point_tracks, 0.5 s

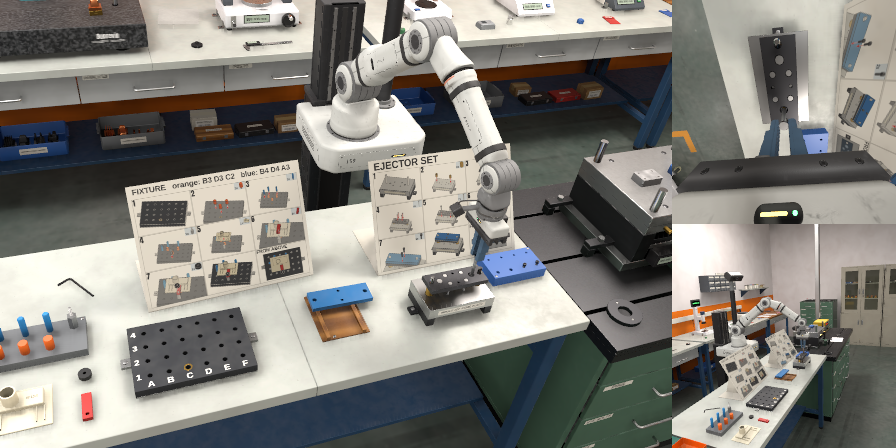R 342 71 1532, -8 78 63, -33 -61 72, 12. Base. Camera 1150, 8 -77 -63
0: (488.4, 213.1, 1.457)
1: (480.4, 256.7, 1.521)
2: (473.8, 248.0, 1.544)
base: (0.000, 0.000, 0.000)

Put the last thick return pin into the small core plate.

0: (487.2, 217.0, 1.464)
1: (478.1, 258.5, 1.532)
2: (473.9, 253.1, 1.546)
base: (0.000, 0.000, 0.001)
